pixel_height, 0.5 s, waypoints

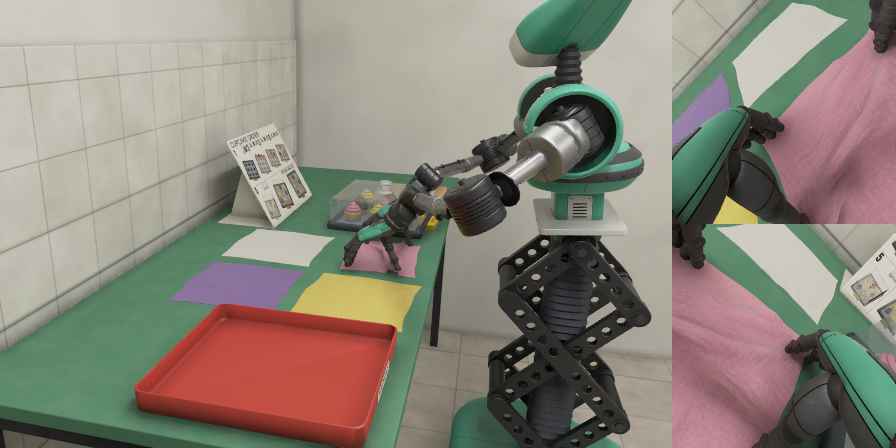R 160 573 1643, -1 100 -1, -99 -1 14, 96, tips 16 -18 121, 21 107 124, 4 121 121, -13 109 121, -28 102 103. L 101 572 1461, -3 100 3, 93 4 -37, 96, tips 16 25 118, 21 -103 125, 4 -101 126, -13 -102 122, -27 -97 106. Base. Camera 585, 1 30 95, 100 -2 0

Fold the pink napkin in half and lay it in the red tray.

R387240012500500500500t500507502i500499500m500485505r500498501l500502499 L370263013500500500495t499485506i500497500m500494500r500495500l499493497 B500500500
